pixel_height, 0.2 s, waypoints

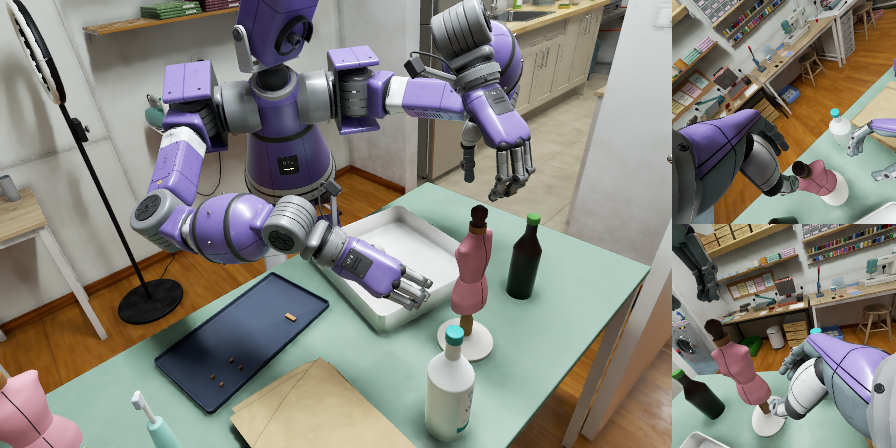R 86 458 522, 62 67 40, 55 0 -84, 39, tips 15 20 124, 21 74 125, 4 74 126, -12 75 122. L 196 310 555, -5 100 8, -47 -9 88, 40, tips 15 -19 124, 21 -74 126, 4 -74 125, -12 -75 122. Base. Camera 661, -5 55 84, 100 9 0

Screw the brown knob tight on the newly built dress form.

R412279198499500499508t500494500i500506500m500506499r500506500 L482184348501503500499t500501500i500501500m500500500r500500500 B500500500
